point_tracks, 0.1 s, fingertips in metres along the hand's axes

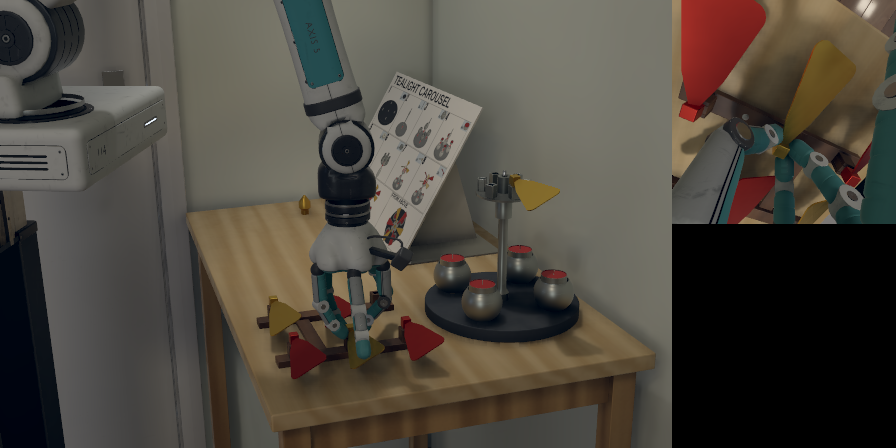R 20 140 1283, 3 96 27, -98 -2 18, 12, tips 0 -14 146, 112 -36 130, 7 9 147, -10 14 147, -111 -36 131. Base. Camera 1357, -3 -95 -31
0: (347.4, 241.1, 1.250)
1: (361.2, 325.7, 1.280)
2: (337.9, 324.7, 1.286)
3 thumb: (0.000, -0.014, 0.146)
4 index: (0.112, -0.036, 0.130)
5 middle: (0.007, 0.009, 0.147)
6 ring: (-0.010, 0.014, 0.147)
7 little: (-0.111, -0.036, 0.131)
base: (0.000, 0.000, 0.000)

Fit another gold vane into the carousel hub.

0: (347.5, 233.5, 1.246)
1: (356.9, 318.4, 1.277)
2: (342.4, 317.7, 1.281)
3 thumb: (0.000, -0.006, 0.142)
4 index: (0.104, -0.034, 0.137)
5 middle: (0.003, 0.004, 0.143)
6 ring: (-0.006, 0.007, 0.143)
7 little: (-0.105, -0.034, 0.136)
